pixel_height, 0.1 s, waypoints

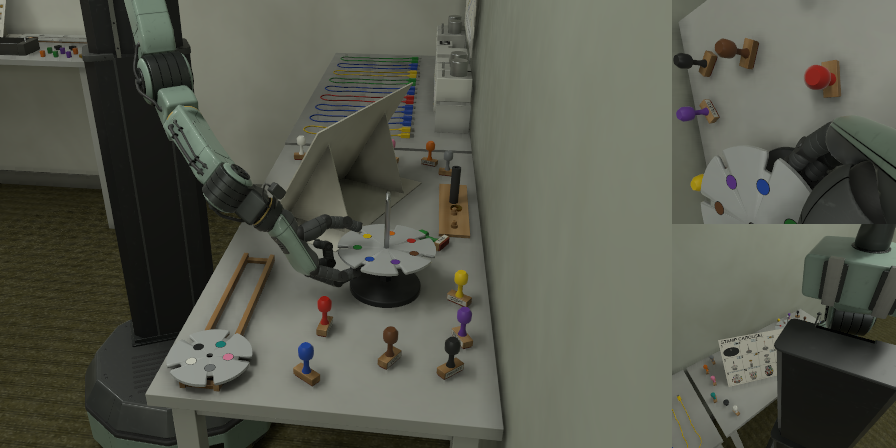R 33 622 1067, 91 12 39, 6 90 -43, 54, tips 20 21 148, 31 95 150, 8 93 150, -13 48 80. Base. Camera 728, 0 47 88, 100 0 0

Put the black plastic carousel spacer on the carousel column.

R351245106500500500499t500500500i500499500m500499500r500500499 B499500500
